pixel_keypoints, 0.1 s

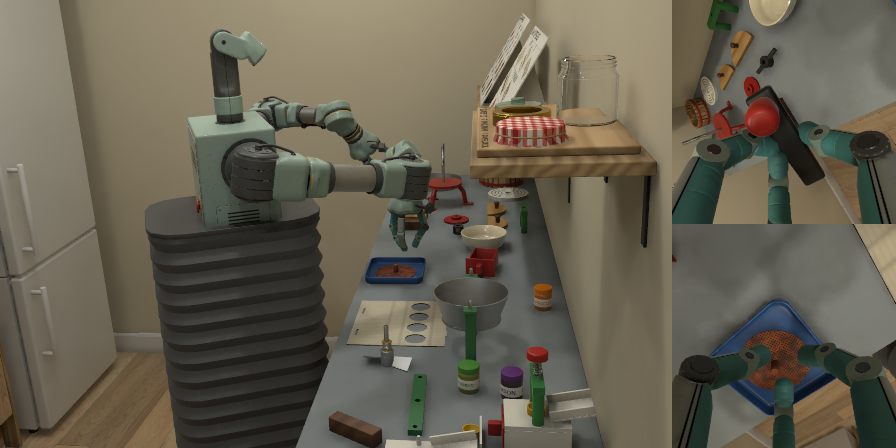R 191 53 2096, 6 96 29, -98 11 -15, 28, tips 0 -22 147, 19 11 147, -19 11 146. L 140 -160 2297, 57 59 57, -19 77 -61, 13, tips 0 22 146, 6 -9 141, -6 -9 141. Base. Camera 800, -6 -95 -30

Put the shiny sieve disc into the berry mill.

R568464499580526499560529498i500500499m499500500 L525379498545426497548410500t500467479i476520476m524520477 B500482442
